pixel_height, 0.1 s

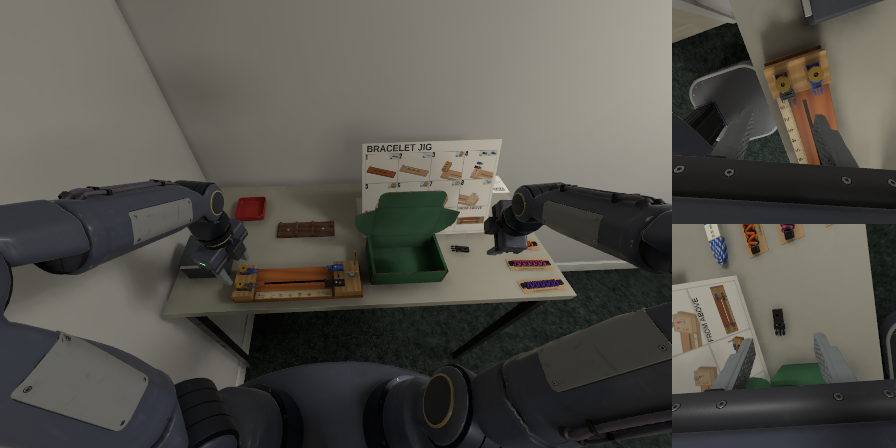R 401 531 394, 17 93 33, -12 36 -93, 59. L -239 532 311, 0 100 0, 34 0 94, 60. Base. Head -3 50. Camera 689, 0 77 64, 100 0 0

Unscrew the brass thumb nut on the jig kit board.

R491238158 L236269146500500500500 B500500500
